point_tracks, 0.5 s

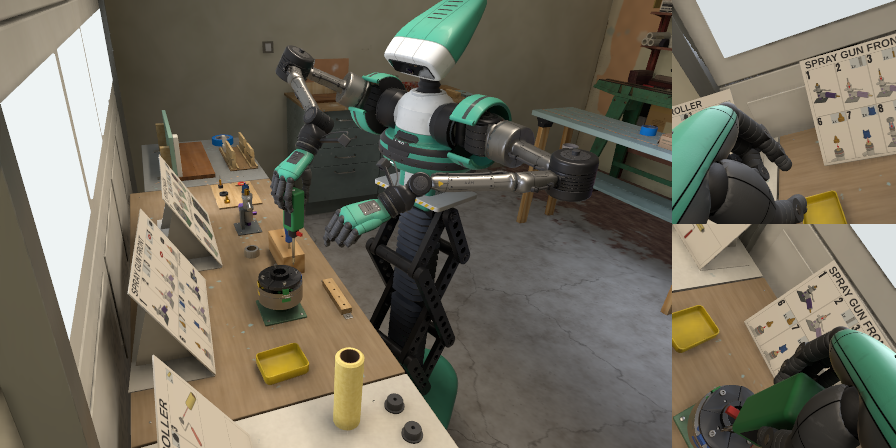R -103 -50 1218, -3 89 45, -63 33 -70, 36, tips 16 21 124, 20 71 126, 4 71 125, -12 71 122, -28 67 109. L -1 40 1059, -46 71 52, 78 5 62, 13, tips 15 -27 124, 15 -67 126, 7 -43 74, -10 -41 66, -22 -39 60. Base. Camera 832, 3 -89 -45
0: (294.3, 158.9, 1.164)
1: (302.3, 200.1, 1.237)
2: (287.3, 206.7, 1.198)
3: (0.016, 0.021, 0.124)
4: (0.020, 0.071, 0.126)
5: (0.004, 0.071, 0.125)
6: (-0.012, 0.071, 0.122)
7: (-0.028, 0.067, 0.109)
10: (361.0, 201.2, 0.996)
11: (340.3, 241.1, 1.069)
12: (328.9, 240.6, 1.049)
13: (0.015, -0.027, 0.124)
14: (0.015, -0.067, 0.126)
15: (0.007, -0.043, 0.074)
16: (-0.010, -0.041, 0.066)
17: (-0.022, -0.039, 0.060)
base: (0.000, 0.000, 0.000)

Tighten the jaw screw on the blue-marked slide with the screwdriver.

0: (296.7, 163.6, 1.170)
1: (302.6, 205.4, 1.237)
2: (291.7, 210.3, 1.209)
3: (0.017, 0.059, 0.110)
4: (0.020, 0.049, 0.119)
5: (0.005, 0.060, 0.122)
6: (-0.012, 0.066, 0.121)
10: (361.2, 201.1, 0.997)
11: (340.5, 241.0, 1.070)
12: (329.0, 240.5, 1.049)
13: (0.015, -0.028, 0.124)
14: (0.015, -0.067, 0.125)
15: (0.006, -0.043, 0.074)
16: (-0.010, -0.041, 0.065)
17: (-0.021, -0.039, 0.060)
